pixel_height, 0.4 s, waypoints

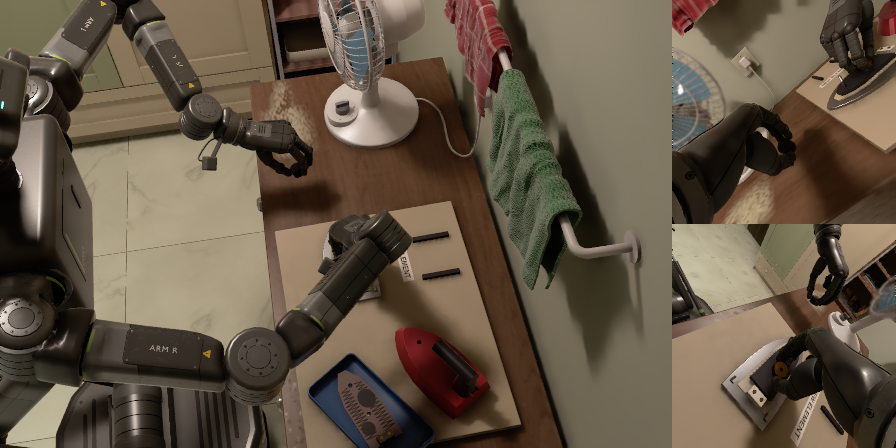R -58 1290 827, 0 100 1, -52 -1 86, 23, tips 15 27 124, 24 65 125, 6 64 126, -10 40 66, -21 39 59. L -164 1271 1039, 37 93 -1, -93 37 4, 20, tips 15 -29 124, 23 -62 126, 6 -65 126, -10 -41 64, -21 -39 58. Camera 1343, -5 82 58, 100 6 0

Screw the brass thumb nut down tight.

R349260053499532500483t500505499i500498499m500497499r500500497l500500497 L295168072500500500497t500497499i500501500m500502499r500500500l500500500
